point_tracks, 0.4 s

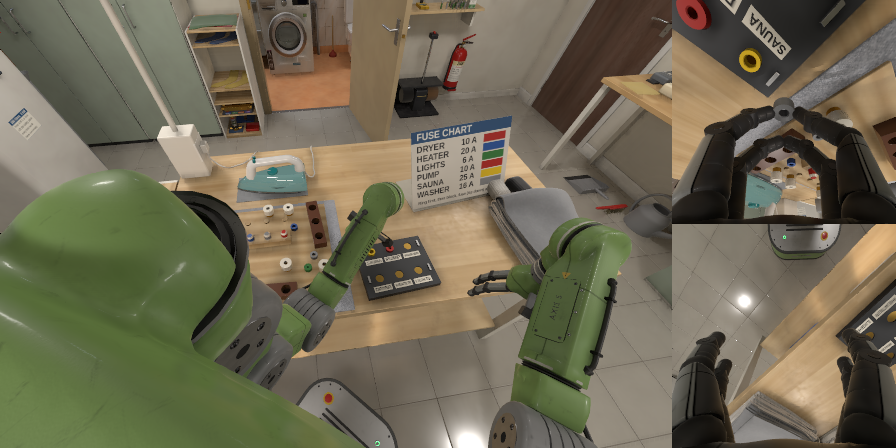R 399 188 618, 0 61 80, -80 -48 37, 126, tips 18 -74 147, 18 74 147, -18 74 147, -18 -74 147. L 46 57 814, -25 44 86, -58 64 -50, 18, tips 18 16 146, 18 -18 146, -18 -6 142, -18 6 142. Base. Head 37 53. Camera 764, 0 -60 -80
0: (536.2, 281.4, 0.522)
1: (538.8, 322.6, 0.591)
2: (474.3, 285.7, 0.644)
3: (0.018, -0.074, 0.147)
4: (0.018, 0.074, 0.147)
5: (-0.018, 0.074, 0.147)
6: (-0.018, -0.074, 0.147)
10: (363.1, 224.4, 0.710)
11: (346.5, 245.6, 0.805)
12: (353.3, 237.3, 0.823)
13: (0.018, 0.016, 0.146)
14: (0.018, -0.018, 0.146)
15: (-0.018, -0.006, 0.142)
16: (-0.018, 0.006, 0.142)
base: (0.000, 0.000, 0.000)
head: (0.648, 0.920)

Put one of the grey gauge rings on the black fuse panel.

0: (536.3, 281.4, 0.522)
1: (538.8, 322.7, 0.591)
2: (474.3, 285.7, 0.644)
10: (398.4, 219.4, 0.728)
11: (379.5, 239.2, 0.826)
12: (382.9, 234.2, 0.837)
13: (0.018, 0.006, 0.141)
14: (0.018, -0.003, 0.141)
15: (-0.018, -0.001, 0.140)
16: (-0.018, 0.001, 0.140)
head: (0.647, 0.920)
